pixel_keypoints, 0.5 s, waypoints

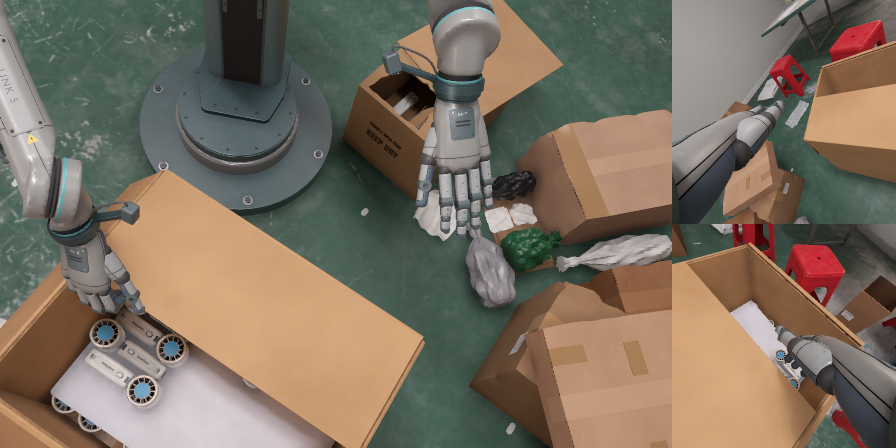R -318 68 935, 22 3 97, -23 97 2, 0, tips 64 96 80, 23 89 110, 5 93 116, -14 87 111, -33 77 96. L 138 -71 882, -14 37 92, -21 -92 34, 26, tips 56 -104 74, 27 -140 92, 4 -149 97, -17 -141 93, -40 -121 81. Camera 1551, 14 -37 -92

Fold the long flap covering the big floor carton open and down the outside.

R219632520282604510280621513i500500500m500501500r500500500l500500500 L619363500588403501597449499t500500500i500500501m500500500r500500500l500500500
